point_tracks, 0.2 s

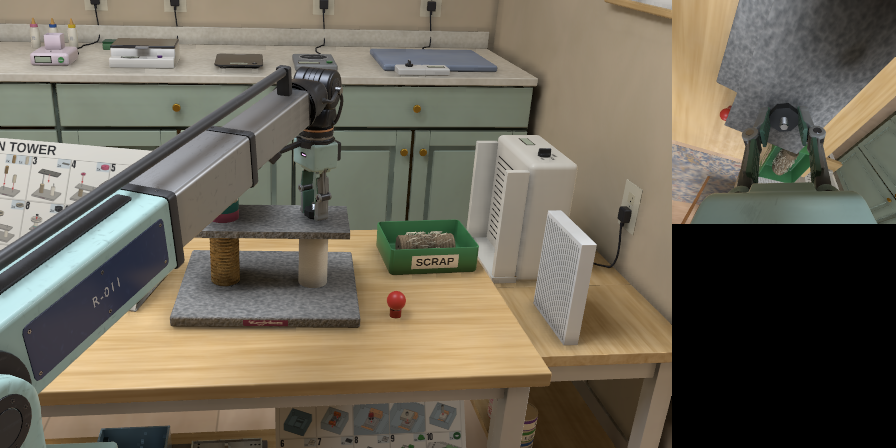R -41 -30 1351, -3 92 40, -58 -34 74, 35. Base. Camera 1405, 3 -92 -39
0: (314.6, 145.9, 1.303)
1: (321.4, 212.1, 1.331)
2: (305.2, 202.6, 1.371)
base: (0.000, 0.000, 0.000)

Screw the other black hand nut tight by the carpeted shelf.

0: (314.7, 145.9, 1.303)
1: (323.6, 213.4, 1.325)
2: (303.3, 201.3, 1.377)
